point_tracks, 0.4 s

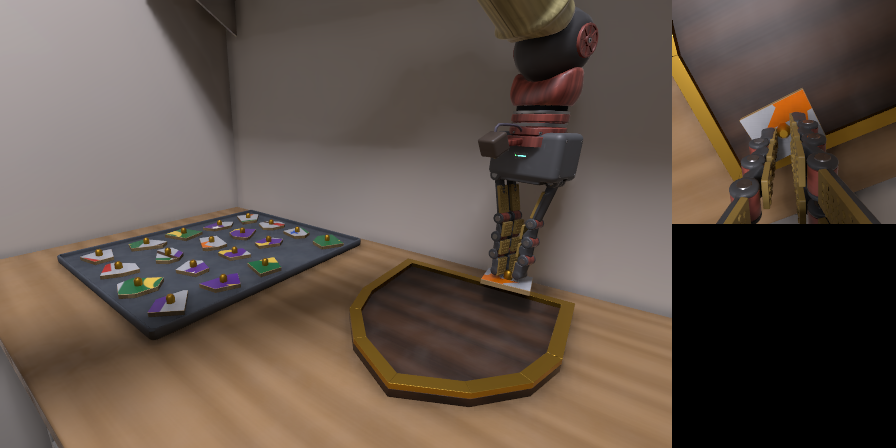R 251 55 490, -2 96 29, -51 -26 82, 11. Base. Camera 265, 1 -96 -29
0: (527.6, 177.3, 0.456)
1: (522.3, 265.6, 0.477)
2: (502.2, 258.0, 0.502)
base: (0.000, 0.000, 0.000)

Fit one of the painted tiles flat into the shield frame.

0: (554.9, 191.8, 0.443)
1: (544.8, 280.1, 0.470)
2: (530.4, 274.4, 0.487)
